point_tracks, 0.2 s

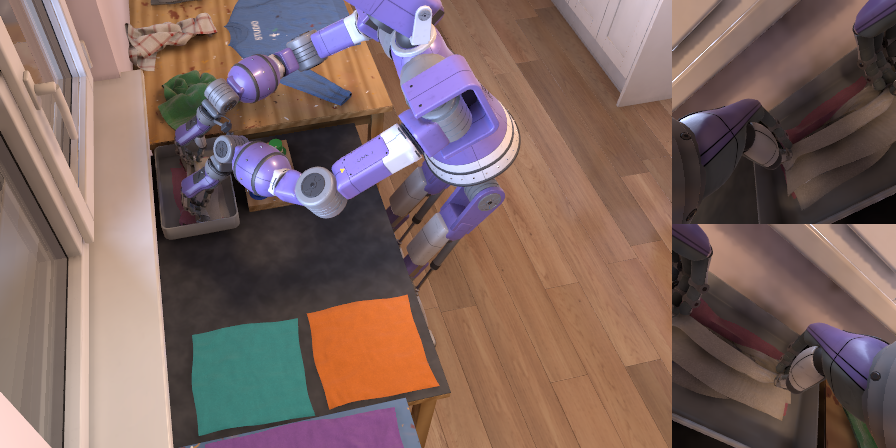R -396 -183 1889, 0 63 78, -97 17 -14, 5, tips 15 37 125, 21 57 126, 4 57 125, -13 57 122. L -357 -53 1784, 0 63 78, 98 -17 13, 0, tips 15 -42 123, 21 -55 124, 4 -56 124, -13 -57 122. Base. Camera 1392, -1 -63 -78
0: (186.1, 126.2, 1.796)
1: (198.1, 157.1, 1.891)
2: (189.1, 158.6, 1.888)
3: (0.015, 0.037, 0.125)
4: (0.021, 0.057, 0.126)
5: (0.004, 0.057, 0.125)
6: (-0.013, 0.057, 0.122)
10: (192.7, 171.8, 1.691)
11: (204.0, 202.3, 1.785)
12: (196.4, 203.6, 1.783)
13: (0.015, -0.042, 0.123)
14: (0.021, -0.055, 0.124)
15: (0.004, -0.056, 0.124)
16: (-0.013, -0.057, 0.122)
base: (0.000, 0.000, 0.000)

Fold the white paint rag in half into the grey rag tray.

0: (186.2, 129.8, 1.806)
1: (198.2, 160.3, 1.901)
2: (189.2, 161.8, 1.898)
3: (0.015, 0.036, 0.125)
5: (0.004, 0.057, 0.126)
10: (193.6, 175.4, 1.701)
11: (205.8, 205.3, 1.796)
12: (196.2, 206.9, 1.793)
13: (0.015, -0.037, 0.124)
14: (0.021, -0.057, 0.125)
15: (0.004, -0.057, 0.125)
